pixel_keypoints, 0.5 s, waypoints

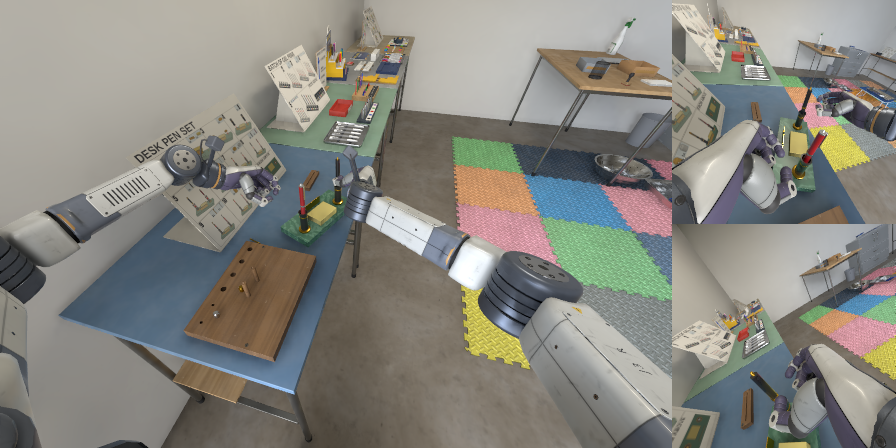R 25 -137 777, -56 -17 81, 78 -43 46, 16, tips 17 25 107, 17 69 108, 6 43 74, -10 40 66, -21 39 60. L -155 -63 696, 68 66 31, -28 62 -73, 6, tips 18 -32 106, 18 -62 108, 6 -43 74, -10 -40 66, -21 -39 60. Head 12 44. Camera 1348, 0 -72 -69

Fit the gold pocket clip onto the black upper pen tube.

R536429500502431497513423502t500499500i500500500m500500500r500501500l500500500 L407426505422491543430480546t500501500i500501500m500500501r500500500l500500500
